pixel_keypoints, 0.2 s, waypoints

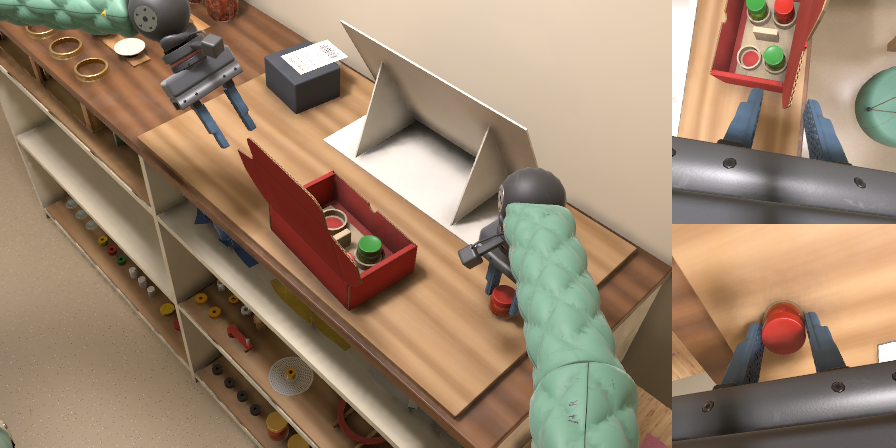R 259 112 1131, -1 69 72, -61 -58 55, 40. L -157 -144 1145, 48 81 34, -77 58 -27, 40. Base. Camera 939, 1 -69 -72

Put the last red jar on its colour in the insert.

R683518490682615492654581490 L357260500383377500415346500 B500500500
